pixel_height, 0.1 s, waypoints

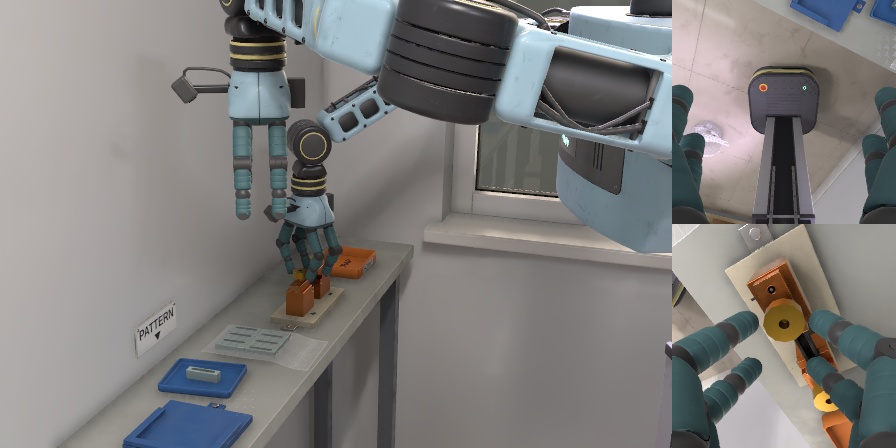R -44 531 1422, 0 100 0, -69 0 72, 31, tips 18 -24 131, 19 24 131, -19 24 131, -19 -24 131. L -81 258 933, 0 100 0, -8 0 100, 112, tips 19 66 131, 19 -66 131, -19 -66 131, -19 66 131. Base. Camera 618, 0 30 95, 100 -1 0

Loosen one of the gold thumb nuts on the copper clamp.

R311269087500582500501t500500500i500501500m500499500r500500500 L261189360500500500500 B500500500
